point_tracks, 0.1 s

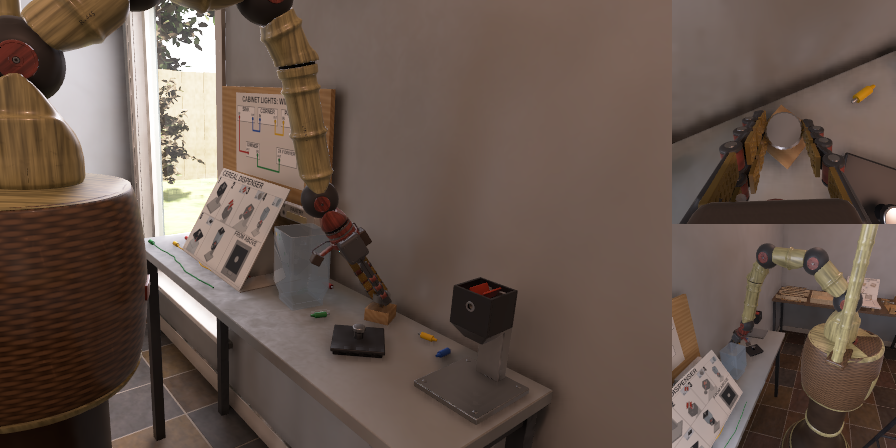R 104 163 1168, 50 78 37, 29 25 -93, 40. Camera 511, 5 -97 -25
0: (354.2, 253.3, 1.124)
1: (374.5, 287.1, 1.195)
2: (383.8, 296.7, 1.140)

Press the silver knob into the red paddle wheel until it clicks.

0: (353.9, 252.9, 1.123)
1: (374.9, 287.5, 1.190)
2: (382.7, 295.5, 1.144)
